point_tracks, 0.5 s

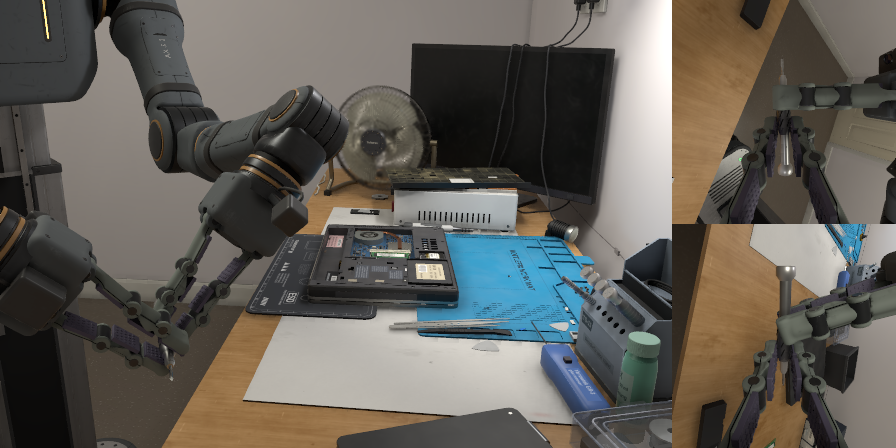R -154 107 551, 68 56 48, 68 -73 -10, 13. L -150 88 585, -54 82 -22, -67 -57 -48, 13. Camera 427, 0 -95 -30
0: (36.0, 273.9, 0.493)
1: (147.4, 358.6, 0.552)
2: (171.6, 332.0, 0.549)
10: (246.4, 213.3, 0.611)
11: (159.2, 309.0, 0.577)
12: (187.5, 326.6, 0.593)

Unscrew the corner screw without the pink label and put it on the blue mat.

0: (35.8, 273.7, 0.493)
1: (138.6, 367.9, 0.553)
2: (180.0, 322.5, 0.548)
10: (246.5, 213.1, 0.611)
11: (165.2, 312.5, 0.580)
12: (182.2, 323.1, 0.590)
